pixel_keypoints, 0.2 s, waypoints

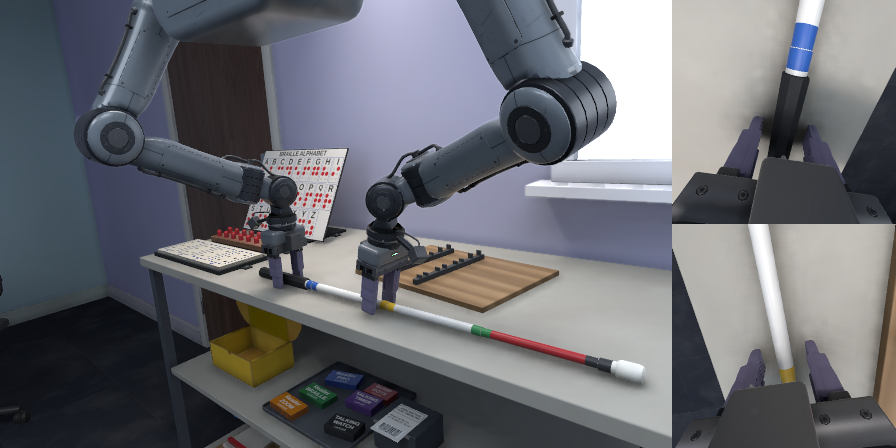R 83 149 903, -5 94 34, 70 -21 68, 50. L -111 129 1095, 8 97 21, -70 21 -68, 50. Base. Camera 358, -8 -97 -21

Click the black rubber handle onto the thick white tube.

R547524499530619499553601499 L446503500 B500500500
